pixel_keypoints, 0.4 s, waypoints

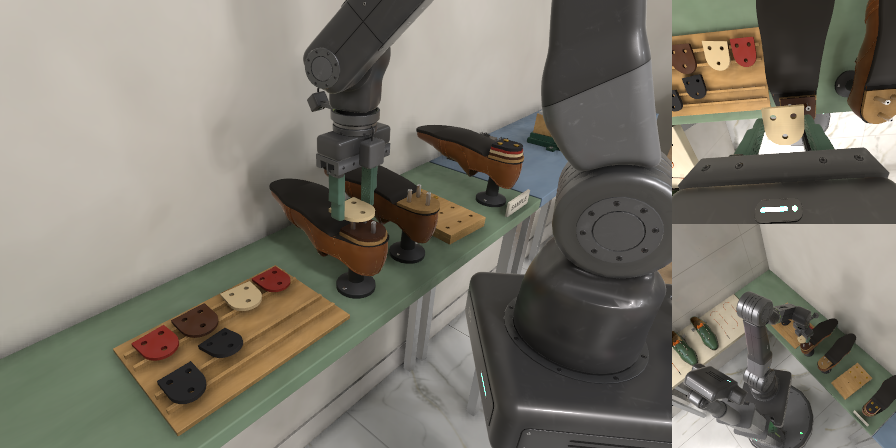R 27 -31 719, 0 87 50, 71 -35 61, 56. Camera 519, 0 -86 -50

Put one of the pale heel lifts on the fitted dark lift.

R531367533515484536542463526
